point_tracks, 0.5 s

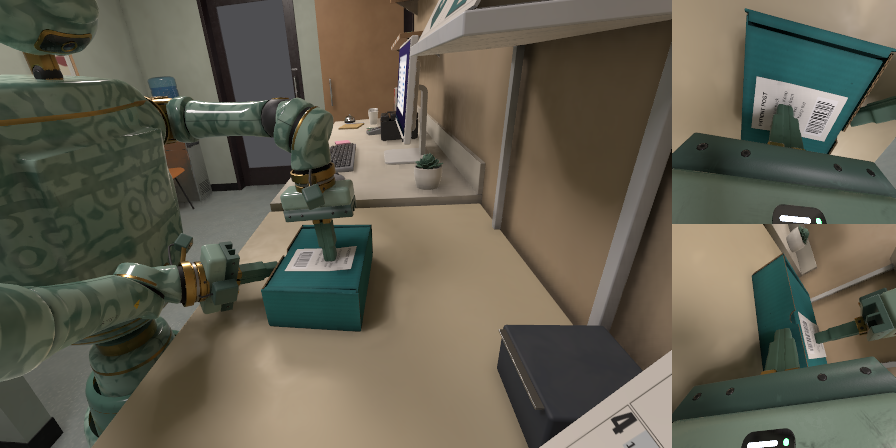R -115 81 590, 81 -8 58, 25 -85 -47, 0. L -11 50 565, 17 90 40, -97 8 24, 0. Base. Camera 364, -9 -90 -42
0: (201.7, 279.9, 0.520)
1: (270.4, 272.4, 0.594)
2: (272.2, 263.7, 0.585)
10: (315.2, 186.1, 0.517)
11: (323.3, 252.1, 0.567)
12: (334.4, 251.4, 0.562)
base: (0.000, 0.000, 0.000)

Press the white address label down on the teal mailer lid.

0: (202.7, 279.9, 0.520)
1: (271.5, 272.5, 0.593)
2: (273.3, 263.8, 0.584)
10: (286.2, 189.2, 0.529)
11: (295.9, 253.4, 0.580)
12: (306.6, 252.9, 0.575)
